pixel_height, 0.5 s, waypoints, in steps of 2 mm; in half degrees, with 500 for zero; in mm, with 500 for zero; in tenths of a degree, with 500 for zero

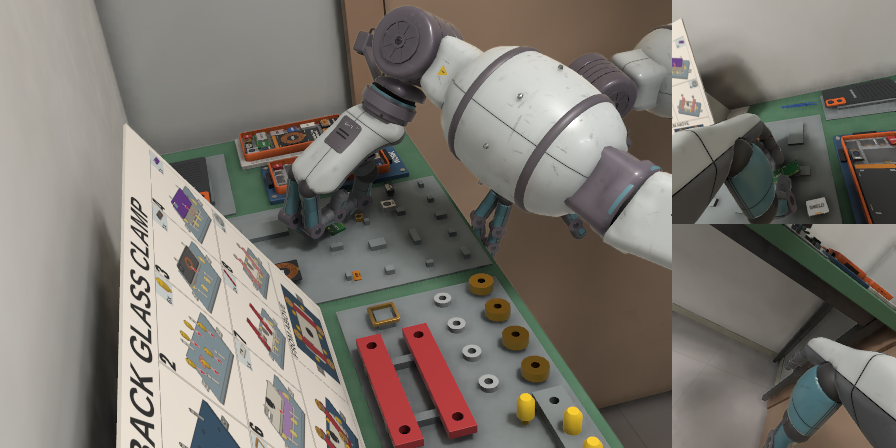R 227 731 1050, 9 100 2, -99 9 -4, 119, tips 21 -14 152, 30 130 154, 6 130 154. L -68 549 860, -8 98 19, 81 -5 58, 10, tips 24 -37 134, 26 -80 135, 9 -54 93. Base. Camera 1407, -6 54 84, 99 11 0

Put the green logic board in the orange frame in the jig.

R531237338t500500500i500500500m500500500 L331224429500500500494t500496499i501505500m500500500 B500500500
